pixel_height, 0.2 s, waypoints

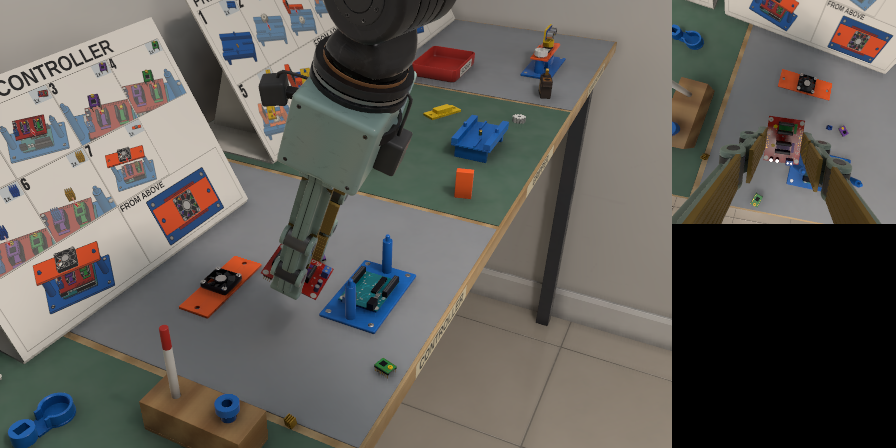R -43 475 675, -26 94 21, 37 -10 92, 52. Camera 587, -1 54 84, 100 1 0

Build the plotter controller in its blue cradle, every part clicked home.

R316241125493535509490
